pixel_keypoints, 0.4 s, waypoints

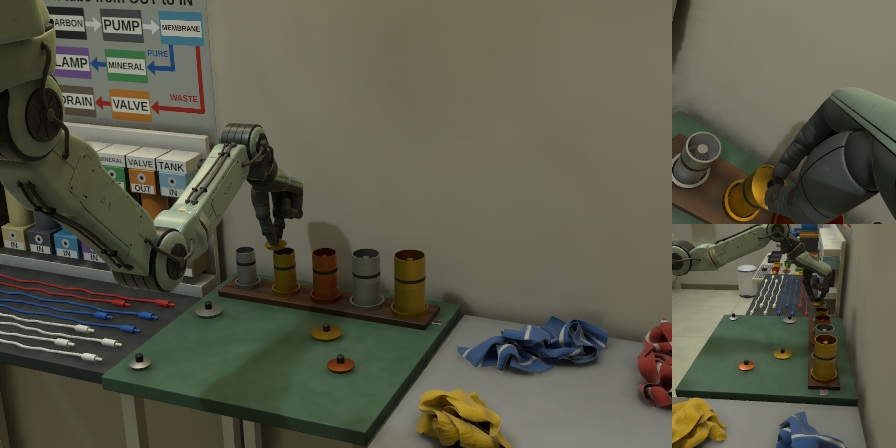R -120 18 2050, 5 92 38, 43 -37 82, 1, tips 19 41 148, 22 68 150, 8 54 77, -13 50 68. Base. Camera 895, -4 -93 -36

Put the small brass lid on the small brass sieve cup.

R442432508445518509448513507t502513496i502488496m500500500r500502499 B500500500
